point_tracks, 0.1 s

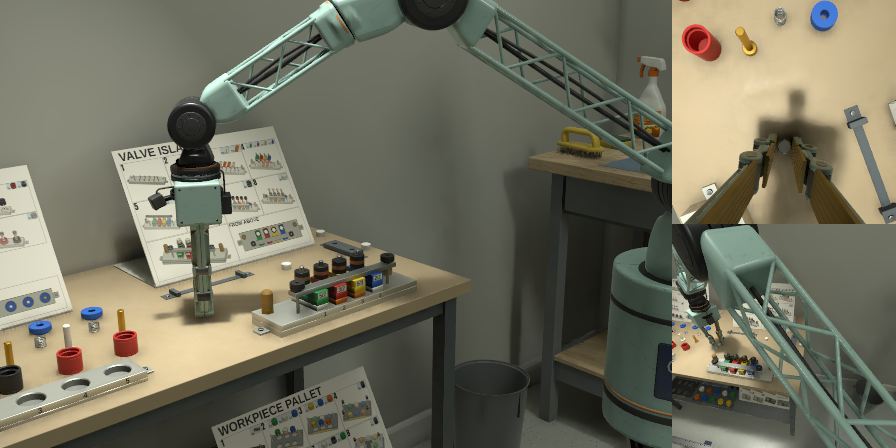R -250 144 1621, 1 96 28, -19 -28 94, 26. Base. Camera 621, -2 -96 -28
0: (198.8, 238.8, 1.587)
1: (203.1, 303.9, 1.599)
2: (202.0, 295.0, 1.643)
base: (0.000, 0.000, 0.000)

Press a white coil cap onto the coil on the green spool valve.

0: (199.0, 238.8, 1.587)
1: (202.9, 301.4, 1.611)
2: (202.4, 297.5, 1.630)
